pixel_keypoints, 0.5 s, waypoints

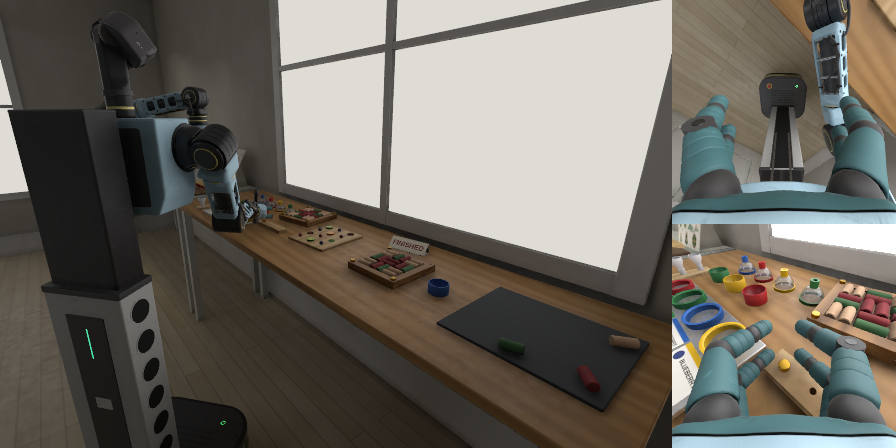R -330 -52 1614, 12 2 99, 99 3 -12, 23, tips 19 -19 131, 19 19 131, -19 19 131, -19 -19 131. L -464 -206 1227, 0 96 29, 98 6 -20, 112, tips 19 66 131, 19 -66 131, -19 -66 131, -19 66 131. Base. Camera 1283, 0 -96 -29

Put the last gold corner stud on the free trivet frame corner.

R419484501425485500431486501t500503499i500495499m500495499r500505499 L363357500
